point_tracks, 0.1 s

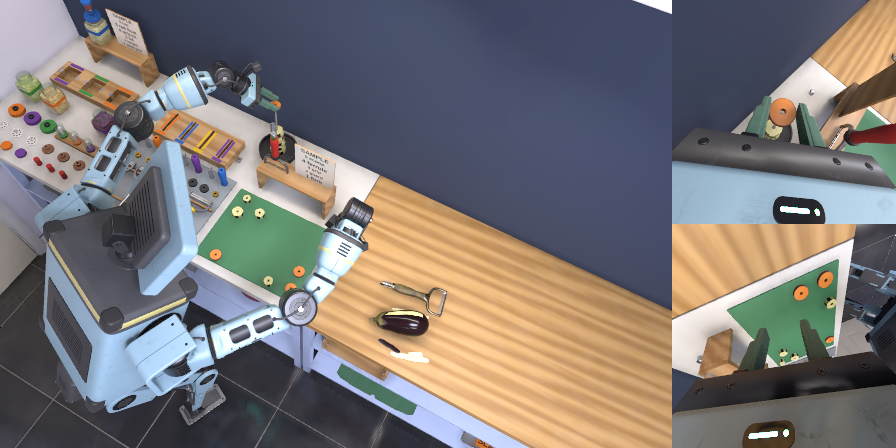R -26 54 1609, -42 41 81, -52 62 -58, 44. L -211 -415 1754, 73 29 62, 6 87 -49, 35. Base. Camera 1612, 5 -49 -87
0: (343.2, 224.7, 1.512)
1: (332.2, 233.7, 1.628)
2: (321.4, 246.8, 1.591)
10: (244.2, 86.0, 1.680)
11: (273.6, 108.2, 1.741)
12: (273.5, 96.0, 1.768)
base: (0.000, 0.000, 0.000)

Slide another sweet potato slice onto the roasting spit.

0: (343.2, 224.7, 1.512)
1: (332.2, 233.8, 1.628)
2: (321.3, 246.9, 1.591)
10: (244.2, 87.1, 1.684)
11: (273.5, 108.7, 1.746)
12: (273.5, 97.6, 1.771)
